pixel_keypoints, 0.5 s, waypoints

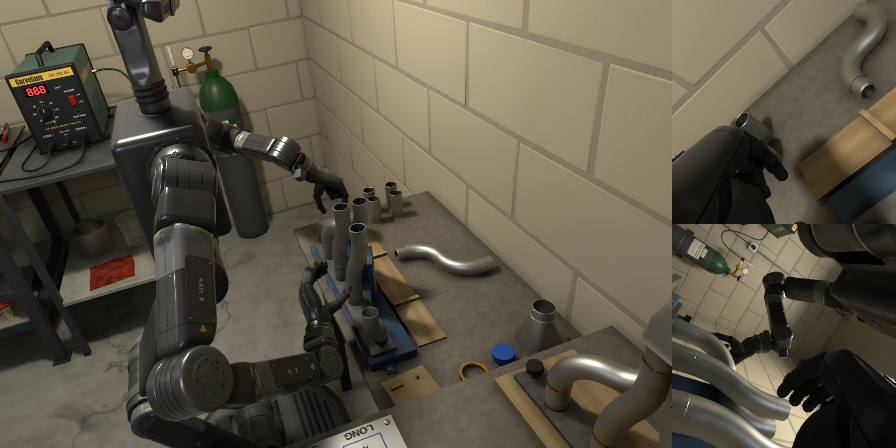R -2 125 1147, 59 -57 57, -80 -49 34, 53, tips 15 13 124, 21 81 126, 4 81 126, -13 82 122, -27 84 109. L -8 -49 1481, 14 83 54, -96 24 -13, 26, tips 15 -18 124, 15 -75 125, 6 -43 75, -10 -40 66, -21 -39 60. Base. Camera 876, -13 -83 -53

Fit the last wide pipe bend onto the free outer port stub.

R462661447496592455462585455t500500500i500500500m500500500r500500500 L490419500490475500503472500t500500500i500500500m500500500r500500500l500500500 B500500500
